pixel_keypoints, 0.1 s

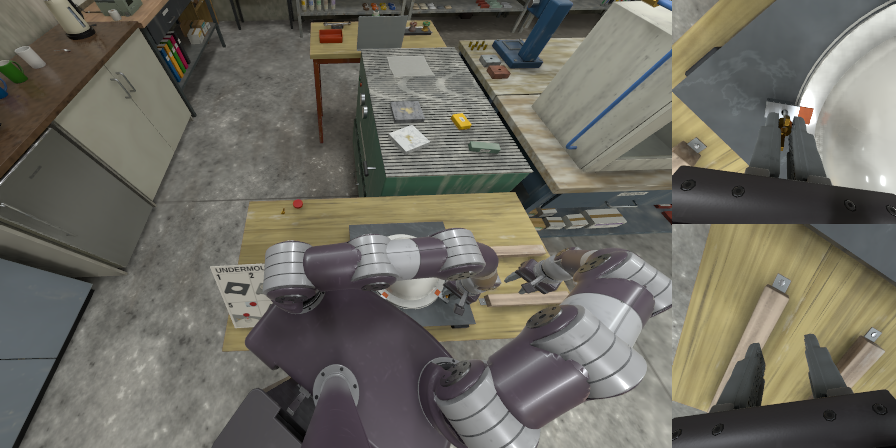R 632 212 786, 0 50 87, -66 -65 38, 43. L 412 257 819, -1 50 87, -73 -59 33, 13. Base. Head 34 60. Camera 943, 0 -50 -87

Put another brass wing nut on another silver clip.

R705573500 L625592514607601509612607515 B500500500 E500500
